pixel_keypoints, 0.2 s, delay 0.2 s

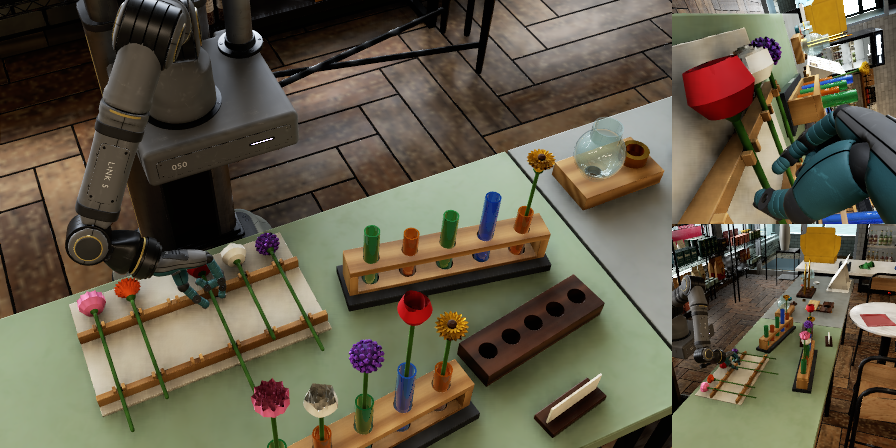R -196 116 1311, 41 80 43, 87 -49 8, 8, tips 13 24 105, 13 54 105, 5 36 62. Base. Camera 1102, 0 -66 -75

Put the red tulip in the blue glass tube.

R342523503373618503385606503t500502500i500500500m500500500
